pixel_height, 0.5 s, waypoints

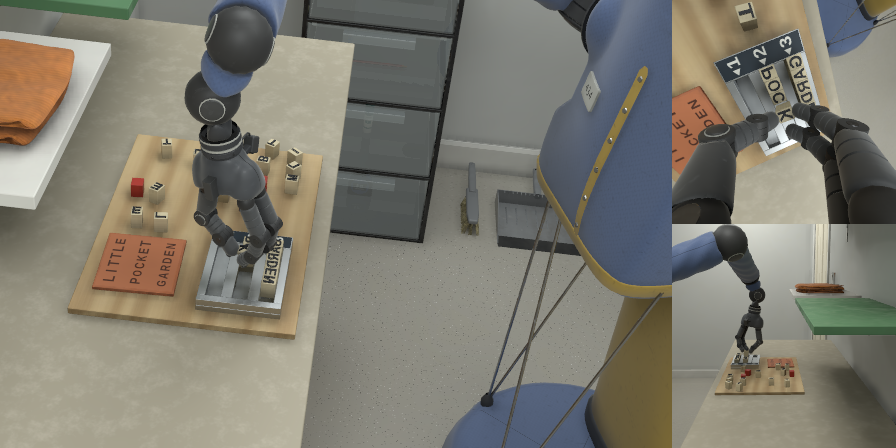R -51 1064 1319, 18 98 -1, 86 -16 -49, 12, tips 0 -18 176, 15 19 178, -15 13 176. Base. Camera 1148, 5 61 79, 100 -9 0

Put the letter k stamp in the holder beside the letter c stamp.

R237254067500500500488t500504499i500493498m500500500 B500500500
